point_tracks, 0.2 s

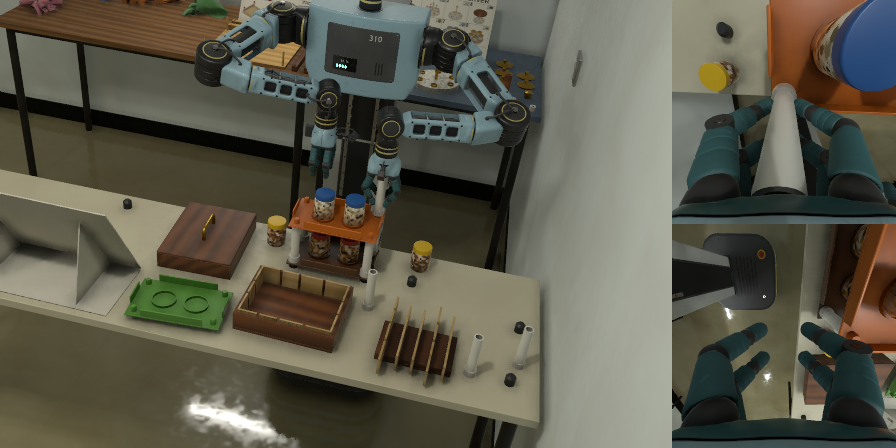R -40 -154 2090, -9 82 56, -20 54 -82, 33, tips 19 -25 131, 19 25 131, -19 24 131, -19 -25 131. L 117 -68 2003, -8 83 55, -98 -17 12, 16, tips 18 16 130, 19 -17 131, -19 -6 127, -19 7 127. Base. Camera 1247, 9 -82 -56
0: (324.3, 128.2, 2.023)
1: (322.7, 162.4, 2.112)
2: (318.5, 171.7, 2.068)
3: (0.019, -0.025, 0.131)
4: (0.019, 0.025, 0.131)
5: (-0.019, 0.024, 0.131)
6: (-0.019, -0.025, 0.131)
10: (384.6, 157.3, 1.937)
11: (372.6, 196.0, 2.005)
12: (386.2, 198.2, 2.001)
13: (0.018, 0.016, 0.130)
14: (0.019, -0.017, 0.131)
15: (-0.019, -0.006, 0.127)
16: (-0.019, 0.007, 0.127)
base: (0.000, 0.000, 0.000)

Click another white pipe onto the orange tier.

0: (324.2, 128.2, 2.023)
1: (322.7, 162.3, 2.112)
2: (318.5, 171.7, 2.068)
5: (-0.019, 0.025, 0.131)
10: (384.0, 160.2, 1.941)
11: (374.8, 199.2, 2.009)
12: (382.8, 200.5, 2.007)
13: (0.018, 0.007, 0.127)
14: (0.019, -0.001, 0.125)
15: (-0.019, -0.002, 0.125)
16: (-0.019, 0.002, 0.125)
